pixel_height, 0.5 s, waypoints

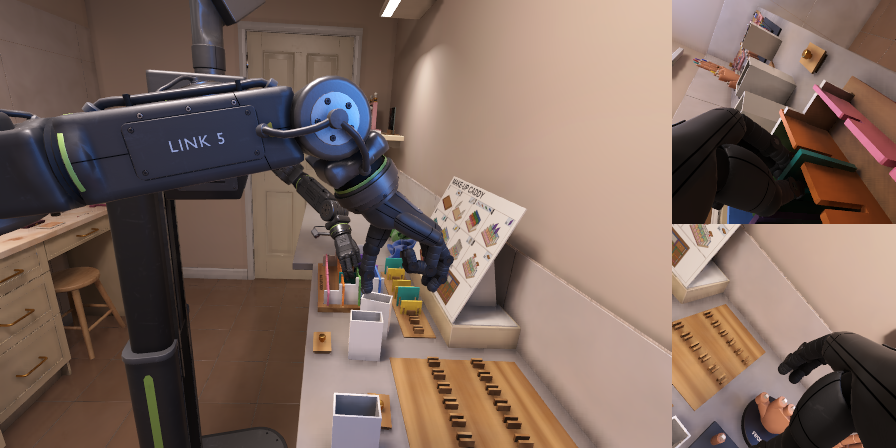R 82 175 341, 0 100 0, 97 0 22, 65, tips 13 1 105, 20 78 106, 5 78 105, -8 34 56, -18 33 50. L 60 423 852, 34 94 -9, -5 11 99, 0, tips 14 -33 104, 21 -44 106, 6 -45 105, -9 -36 47, -18 -35 43. Base. Camera 497, 1 30 95, 100 -4 0

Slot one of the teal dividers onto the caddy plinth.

R398281322500500500499t500500500r500501499l501500500 L349276069t501500500i500501500m500501500r500500500l500500500 B500500500
